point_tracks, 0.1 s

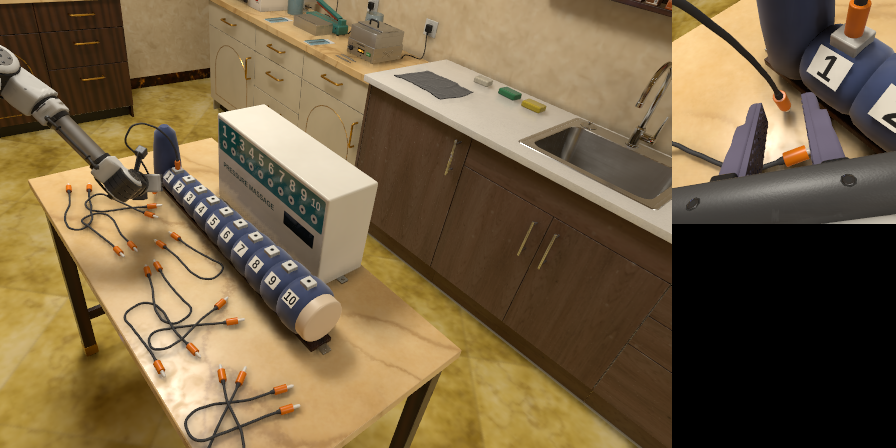R -535 -121 1385, -10 -12 99, 99 -1 10, 30. Base. Camera 1687, 13 -79 -59
0: (135.4, 182.3, 1.266)
1: (139.1, 180.6, 1.382)
2: (157.1, 180.7, 1.387)
base: (0.000, 0.000, 0.000)

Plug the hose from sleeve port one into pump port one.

0: (123.8, 189.9, 1.286)
1: (136.1, 186.4, 1.406)
2: (152.8, 187.6, 1.403)
